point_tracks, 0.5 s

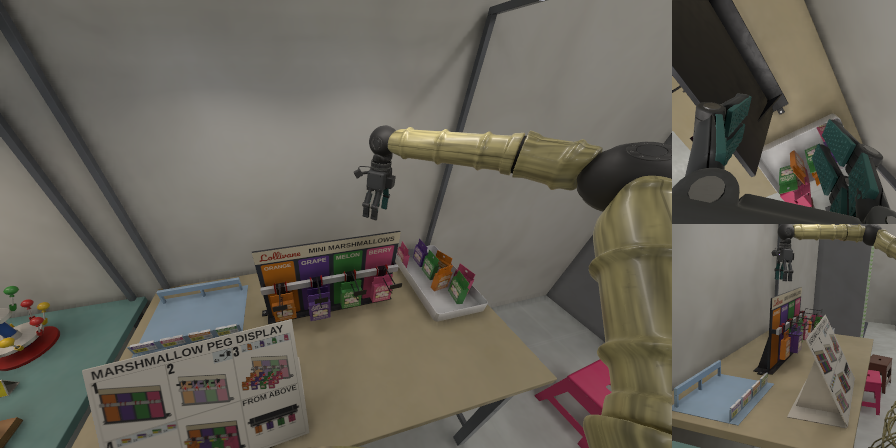R 139 -51 789, -1 84 54, 53 -45 72, 79. Base. Camera 760, 0 -84 -55
0: (378.5, 176.0, 0.724)
1: (368.6, 214.5, 0.753)
2: (380.0, 203.0, 0.824)
base: (0.000, 0.000, 0.000)

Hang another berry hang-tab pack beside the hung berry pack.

0: (394.8, 185.3, 0.819)
1: (389.7, 220.0, 0.845)
2: (390.7, 207.5, 0.925)
